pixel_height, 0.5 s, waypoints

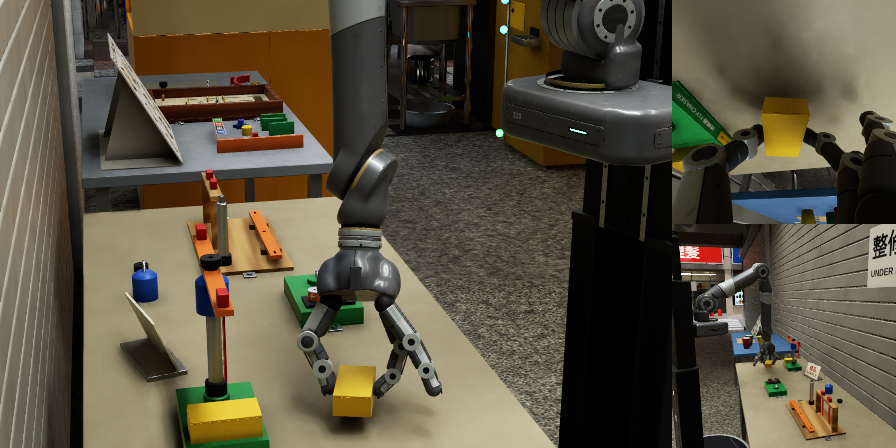R 22 655 1343, -4 93 -37, 100 0 -10, 44, tips 0 -35 175, 30 105 172, 0 32 178, -30 105 171. Base. Camera 714, 0 31 95, 100 1 0

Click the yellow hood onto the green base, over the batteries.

R338326090506546497485t500525492i500494504m500463486r500494504
